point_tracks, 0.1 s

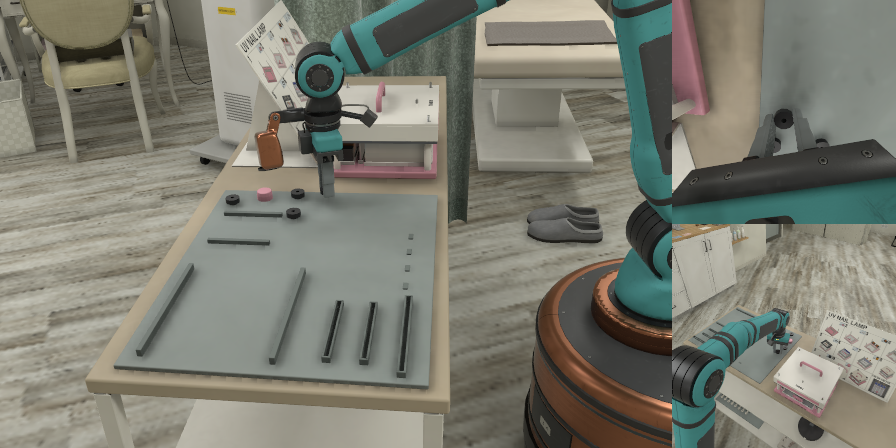R -17 -70 1311, 5 88 48, 21 46 -86, 25. Camera 610, -5 -87 -48
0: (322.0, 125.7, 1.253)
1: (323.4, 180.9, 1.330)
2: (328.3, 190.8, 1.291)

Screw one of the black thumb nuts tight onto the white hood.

0: (321.6, 95.5, 1.240)
1: (323.9, 155.3, 1.307)
2: (327.1, 159.6, 1.289)
